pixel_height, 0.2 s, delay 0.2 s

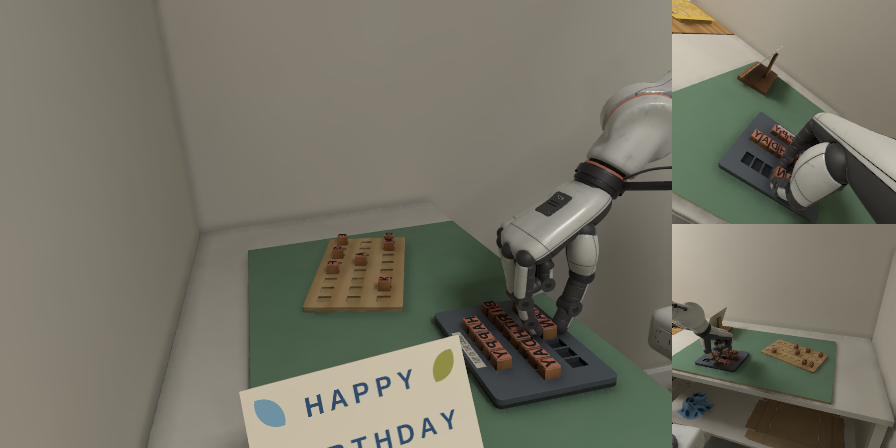R 258 381 591, 0 100 -2, -99 0 -16, 6, tips 22 45 177, 23 82 178, 10 64 89, -14 61 79, -31 60 72. Base. Camera 431, -3 34 94, 100 9 0

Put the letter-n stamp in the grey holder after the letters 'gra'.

R543320049499500502494t501518494i503483494m500500501r500500500l501499501 B500500500
